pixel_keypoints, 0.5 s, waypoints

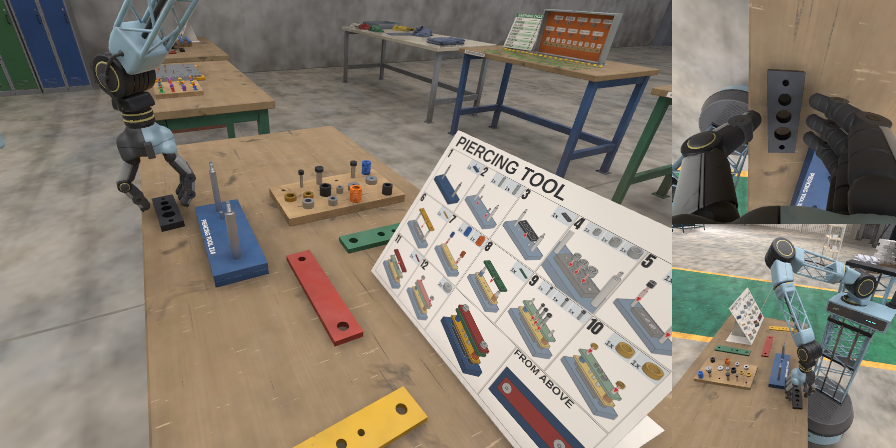R -407 -63 883, 2 84 55, 87 -28 41, 62, tips 0 -44 176, 30 41 178, 0 41 178, -30 41 178. Base. Camera 471, 1 -84 -54

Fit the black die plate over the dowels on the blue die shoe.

R316402516311479513349464516t500500500i500501500m500500500r500501500
